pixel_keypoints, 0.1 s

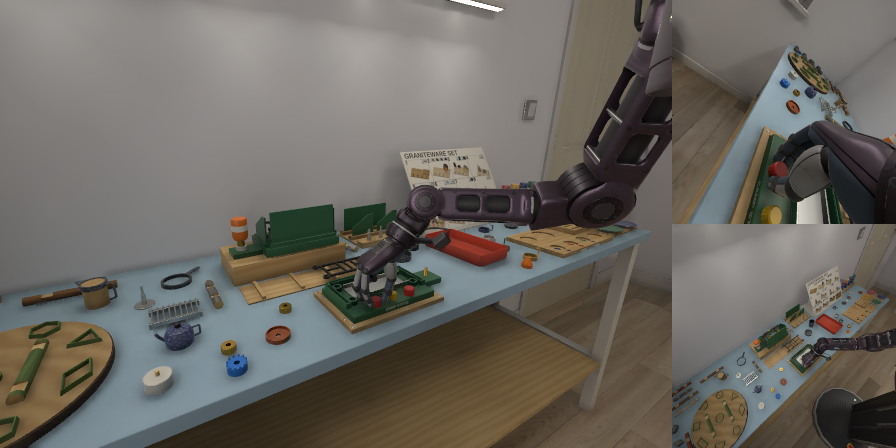R 77 143 621, 2 96 29, -97 9 -23, 17, tips 13 24 105, 20 53 106, 5 54 105, -8 34 53, -18 33 48. Base. Camera 355, -1 -96 -29

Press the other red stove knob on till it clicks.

R540520499544607496534609502t500502500i500498499m500498499r500500500l500500500
